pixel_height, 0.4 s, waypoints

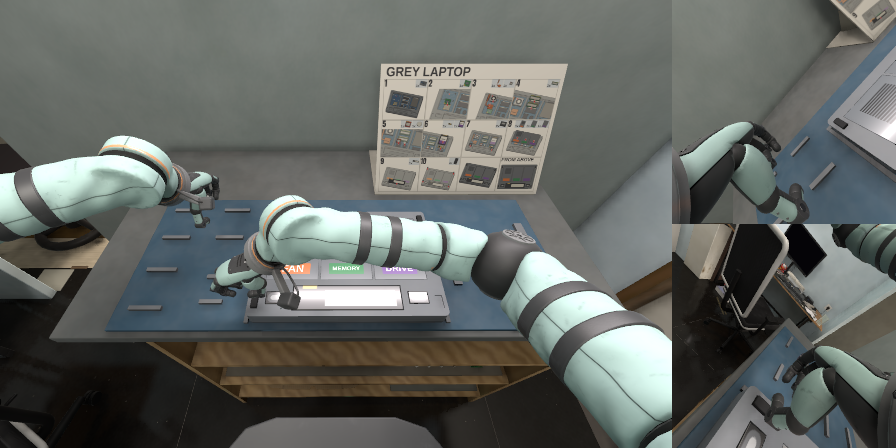R -162 462 221, -6 100 0, -100 -6 2, 10, tips 14 24 91, 15 55 92, 5 37 62. L -240 411 374, 0 100 0, -3 0 -100, 31, tips 13 -9 92, 13 -70 92, 5 -36 62. Base. Head 0 43. Camera 526, 0 77 64, 100 0 0

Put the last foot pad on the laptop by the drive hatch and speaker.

R321291078499499499503t500498500i500502500m500500499 L212210115500500500501t500500500i500500500m500500500 B500500500
